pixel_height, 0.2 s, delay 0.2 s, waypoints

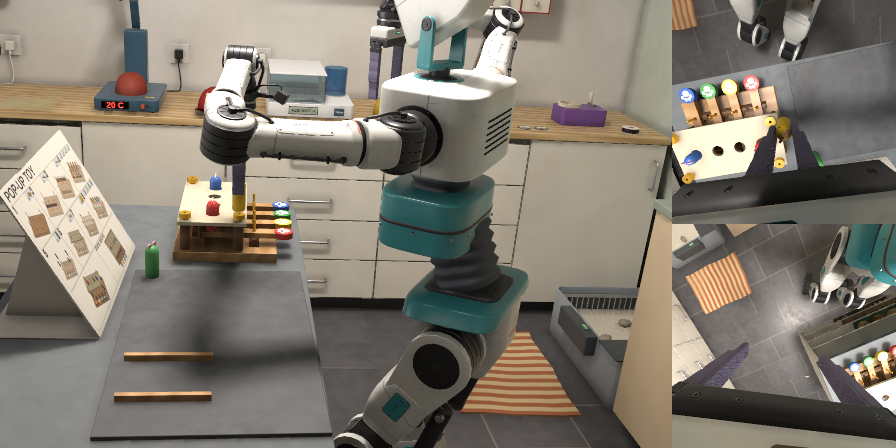R 152 381 2066, 0 100 0, -46 0 -89, 128. L -169 511 1574, 1 100 0, 7 0 -100, 27. Base. Camera 693, 2 35 94, 100 -7 0

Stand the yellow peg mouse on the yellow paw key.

R383089312500500500500 L219164203500564501474 B500500500
